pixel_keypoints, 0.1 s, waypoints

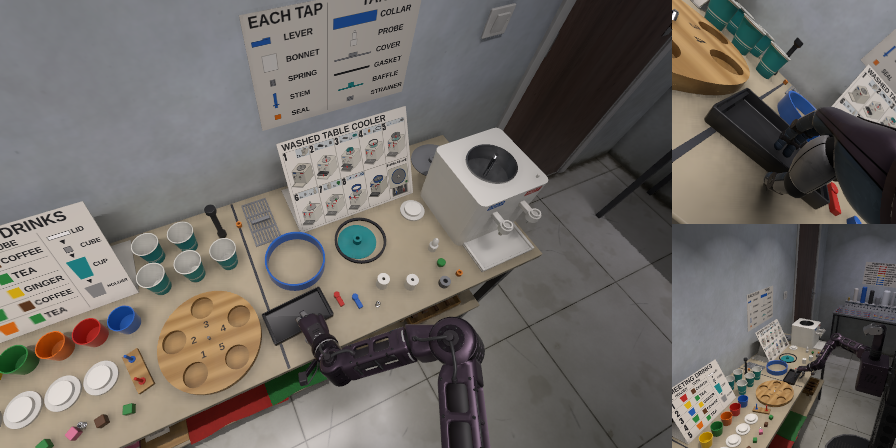R -81 284 954, -17 28 95, -45 -87 18, 27, tips 13 20 105, 20 59 105, 5 59 105, -8 34 55, -18 32 50. Base. Camera 988, 2 -53 -85

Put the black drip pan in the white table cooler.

R474657504472665505467646503t500500500i500500499m500500500r500499501l500500500 B500500500
